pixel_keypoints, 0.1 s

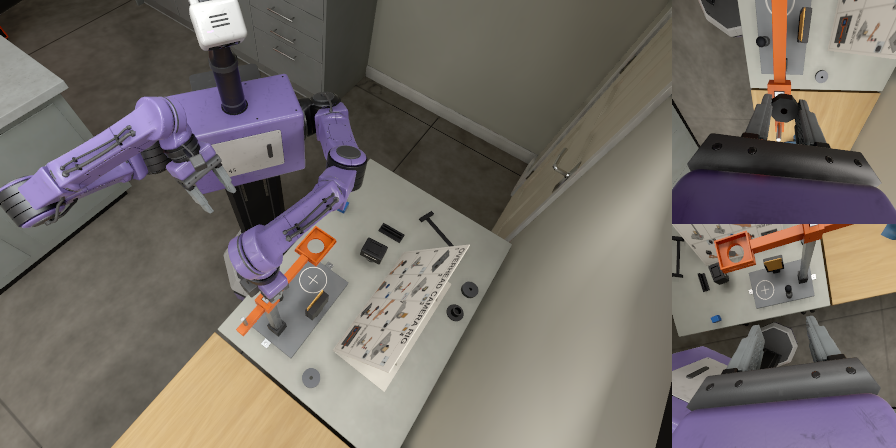R -272 -62 837, 31 68 66, -62 68 -40, 60. L -148 146 803, -6 47 88, 70 65 -30, 34. Base. Camera 1166, 5 -47 -88

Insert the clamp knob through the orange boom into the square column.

R353396500 L422574517435611517423592512 B500500500
